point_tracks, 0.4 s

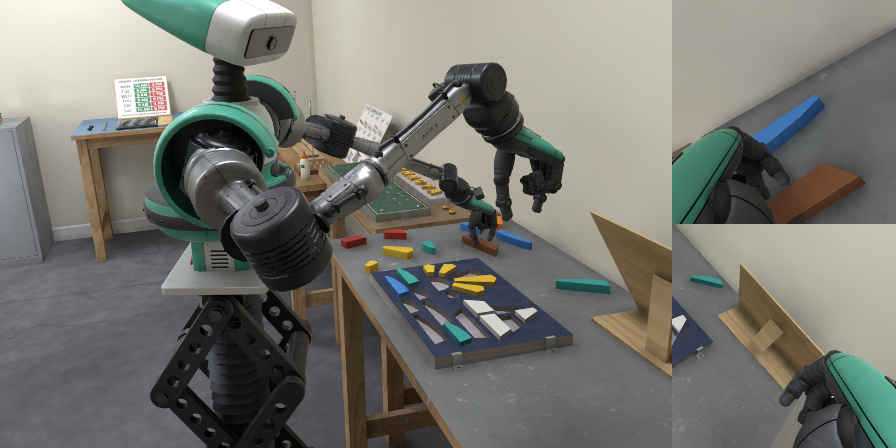R 277 -25 978, 6 95 32, 88 -20 44, 27, tips 15 18 125, 15 76 126, 7 44 74, -10 40 66, -21 39 60. L 412 41 1850, 8 94 33, -87 22 -44, 20, tips 15 -23 124, 15 -71 125, 7 -44 74, -10 -40 66, -21 -39 59. Base. Camera 1522, -5 -95 -32
0: (524.2, 126.2, 0.940)
1: (509.6, 209.5, 0.968)
2: (533.4, 203.5, 0.988)
3: (0.015, 0.018, 0.125)
4: (0.015, 0.076, 0.126)
5: (0.007, 0.044, 0.074)
6: (-0.010, 0.040, 0.066)
7: (-0.021, 0.039, 0.060)
10: (481.6, 196.7, 1.811)
11: (476.3, 239.2, 1.842)
12: (487.3, 235.9, 1.859)
13: (0.015, -0.023, 0.124)
14: (0.015, -0.071, 0.125)
15: (0.007, -0.044, 0.074)
16: (-0.010, -0.040, 0.066)
17: (-0.021, -0.039, 0.059)
base: (0.000, 0.000, 0.000)

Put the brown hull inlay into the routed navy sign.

0: (524.1, 126.1, 0.940)
1: (509.4, 209.4, 0.968)
2: (533.3, 203.4, 0.988)
7: (-0.021, 0.040, 0.060)
10: (481.5, 198.6, 1.813)
11: (477.6, 240.6, 1.846)
12: (486.0, 238.0, 1.859)
13: (0.015, -0.029, 0.124)
14: (0.015, -0.064, 0.125)
15: (0.007, -0.043, 0.074)
base: (0.000, 0.000, -0.001)
